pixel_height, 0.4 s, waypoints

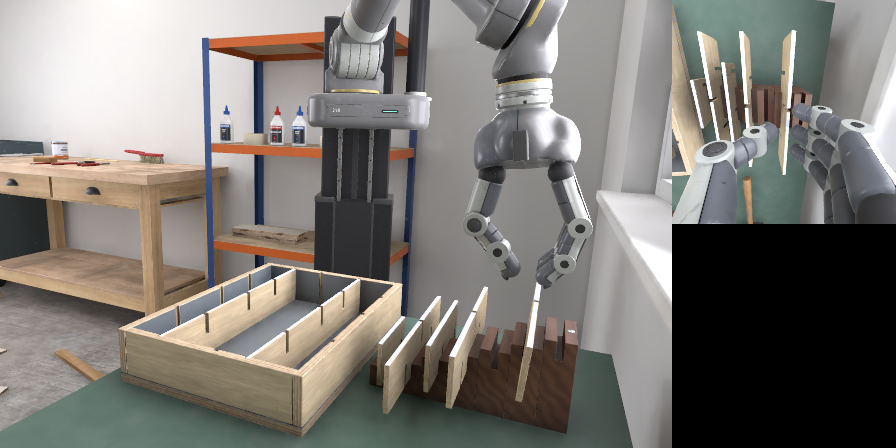R 230 147 553, 11 99 -5, 90 -12 -41, 17, tips 0 -21 175, 30 19 178, 0 19 178, -30 19 178. Camera 332, 0 19 98, 100 -3 0

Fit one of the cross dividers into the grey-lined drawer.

R539268177498501498501t500501500i500500500m500500500r500500500
